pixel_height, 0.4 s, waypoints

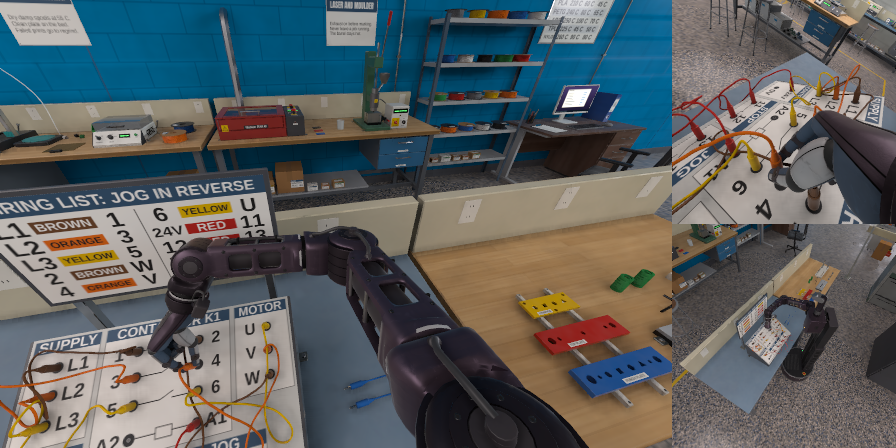R -270 470 224, 26 95 -19, -89 16 -42, 2, tips 12 28 105, 13 49 106, 5 38 53, -9 37 47, -18 35 43. Base. Head -43 35. Camera 670, 0 58 82, 100 0 0

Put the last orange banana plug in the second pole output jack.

R189363192500500500498t502514495i502486495m500500500r500499500l501499501 B500500500 E501500
